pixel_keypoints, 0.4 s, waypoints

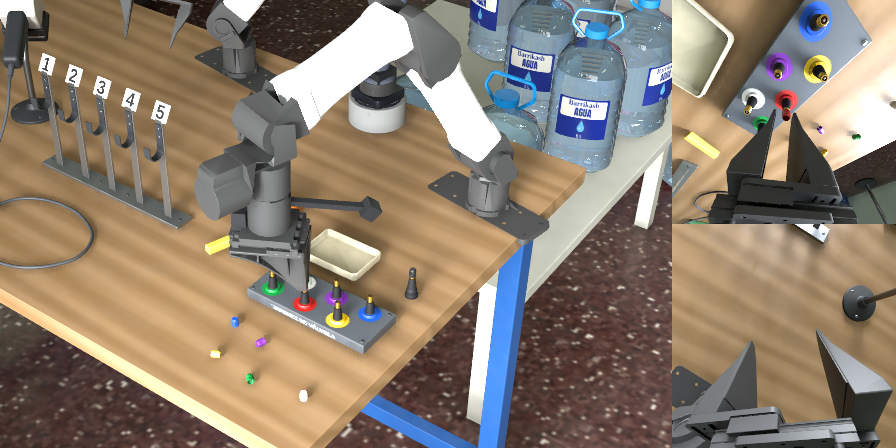R -325 -324 1944, -22 97 10, -97 -20 -16, 75. L -44 74 1519, -1 79 61, -12 60 -79, 20. Camera 1887, 1 -80 -60

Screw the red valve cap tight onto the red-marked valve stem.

R327129500 L467472500476589503458568497
